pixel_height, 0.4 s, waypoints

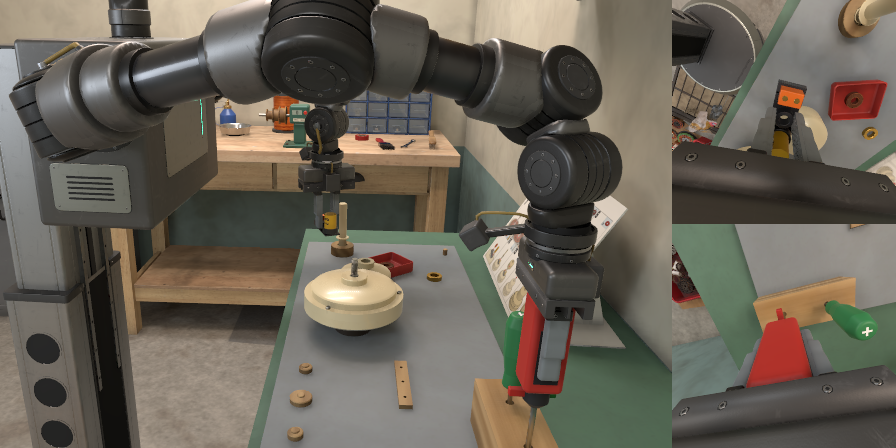R 231 334 552, 0 100 -1, 4 1 100, 42. L -14 386 1170, 0 100 0, 95 0 32, 21. Base. Camera 539, 1 32 95, 100 -2 0

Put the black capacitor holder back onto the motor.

R537381172500500500488 L335223174500489501490
